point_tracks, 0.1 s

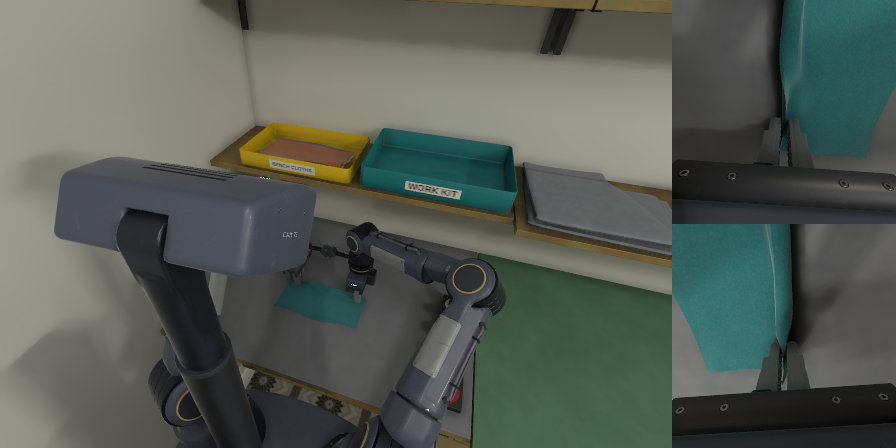R 64 214 1023, -2 80 60, 33 -56 76, 5. L -113 174 1075, -2 80 61, -33 57 -76, 7. Base. Camera 819, 1 -78 -62
0: (359.4, 266.3, 0.951)
1: (355.6, 299.1, 1.013)
2: (358.0, 292.8, 1.033)
10: (296.4, 250.3, 1.002)
11: (296.4, 282.5, 1.064)
12: (300.0, 276.4, 1.085)
base: (0.000, 0.000, 0.000)

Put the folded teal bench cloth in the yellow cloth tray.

0: (359.4, 266.2, 0.951)
1: (355.6, 298.9, 1.014)
2: (358.0, 292.8, 1.033)
10: (296.4, 249.9, 1.004)
11: (296.6, 281.7, 1.068)
12: (299.8, 276.3, 1.086)
